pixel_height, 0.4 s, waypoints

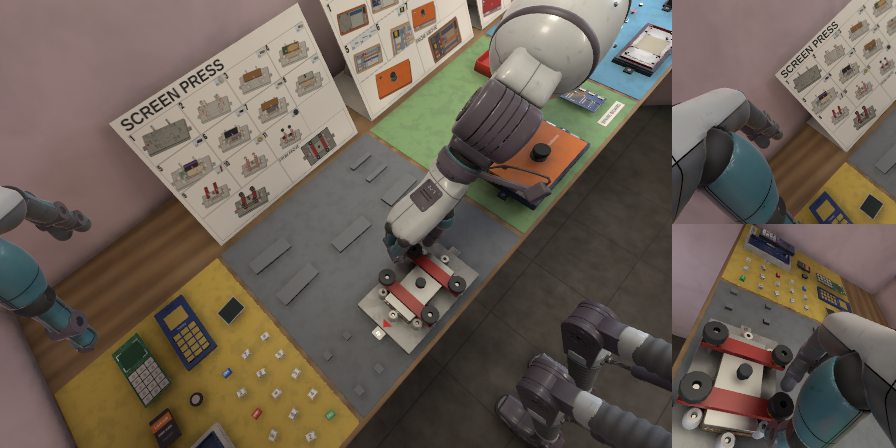R 82 576 257, 1 100 0, -89 1 -46, 22, tips 21 28 153, 23 87 155, 9 54 93. L -314 322 127, 0 100 0, 43 0 -90, 119, tips 21 14 152, 30 -130 154, 6 -130 154. Camera 648, -9 88 47, 99 10 0

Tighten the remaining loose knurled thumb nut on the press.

R413246072500500500478t501514499i502486499m500500499 L074275326t500500500i500500500m500500500
